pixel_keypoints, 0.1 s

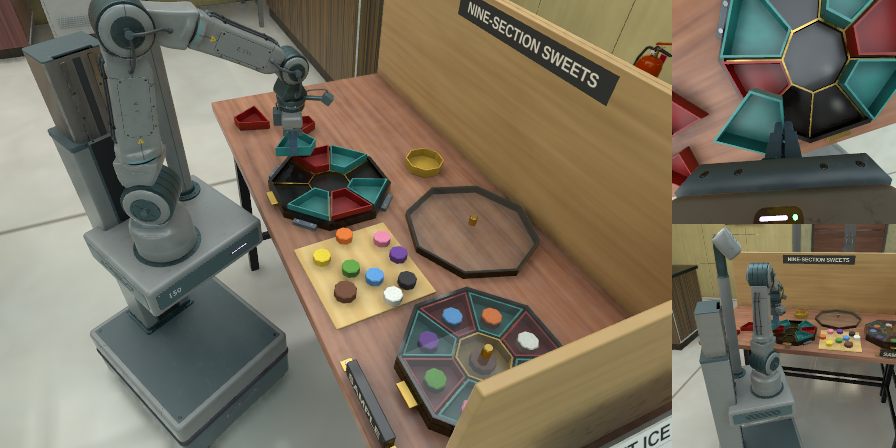R -109 -194 1218, -2 72 69, 9 69 -71, 2. Base. Camera 790, 3 -72 -69

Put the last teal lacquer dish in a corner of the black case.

R452337479455397479454402483 B500500500
